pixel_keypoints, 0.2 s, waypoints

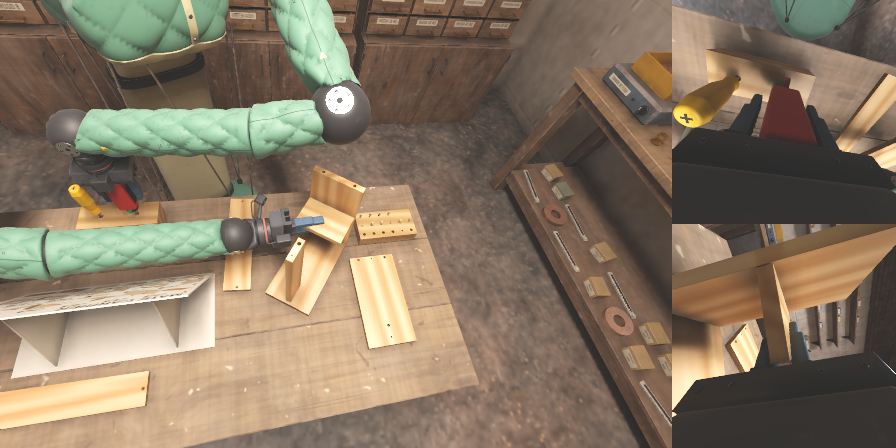R -44 -2 828, 96 -15 23, 13 -51 -85, 16. L -520 -70 800, -13 49 86, 98 -9 20, 59. Base. Camera 868, 13 -51 -85

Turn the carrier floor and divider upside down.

R435508500481500492482494508 L264408500308454501268457499 B500500500
